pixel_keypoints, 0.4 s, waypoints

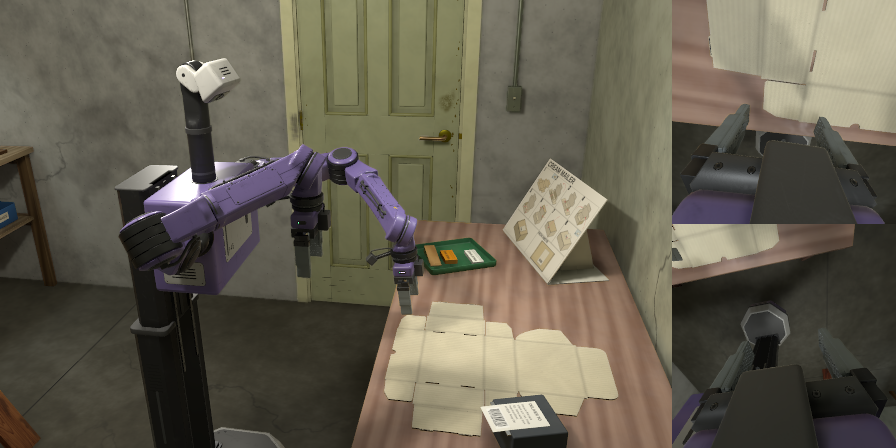R -56 79 1368, 3 92 38, -21 38 -90, 94. L 198 204 1714, 15 92 36, -27 39 -88, 94. Base. Camera 1736, -3 -93 -38

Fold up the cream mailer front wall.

R471475500 L568555508578630500582602502 B500500500
